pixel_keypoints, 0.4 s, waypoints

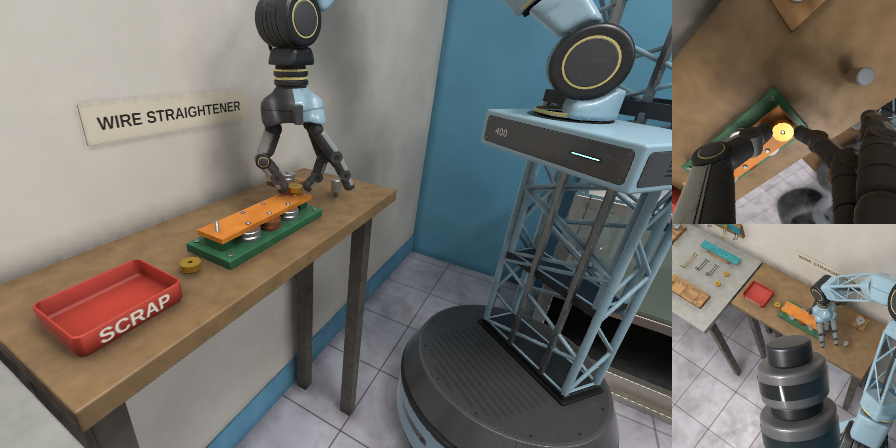R -79 -85 710, 0 90 44, 96 -12 24, 28, tips 0 -28 176, 30 106 171, 0 23 178, -30 99 175. Camera 307, 4 -90 -43

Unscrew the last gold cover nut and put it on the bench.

R456339502448429526471436470t500496500i500513490m500505500r500521485
